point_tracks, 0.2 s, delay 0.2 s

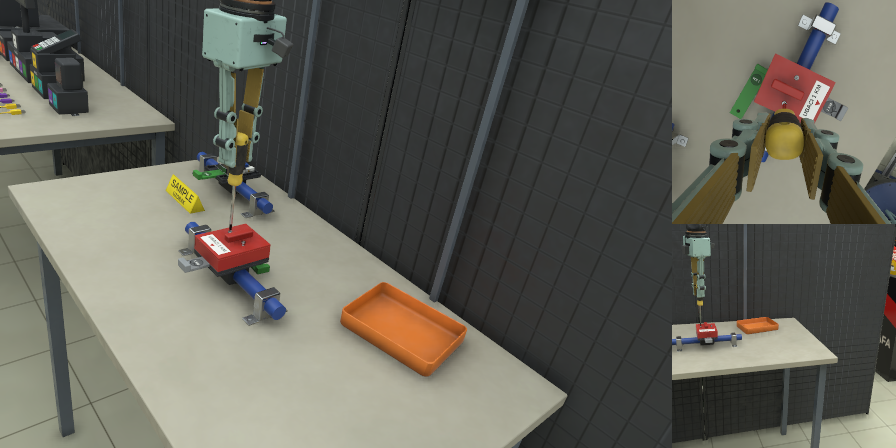R -184 -137 1000, -16 87 47, -53 32 -78, 32. Base. Camera 651, 16 -87 -47
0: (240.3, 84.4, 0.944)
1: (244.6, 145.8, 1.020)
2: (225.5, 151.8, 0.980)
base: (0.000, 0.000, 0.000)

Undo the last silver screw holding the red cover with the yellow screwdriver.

0: (240.1, 84.4, 0.943)
1: (240.6, 148.9, 1.003)
2: (229.7, 148.7, 0.996)
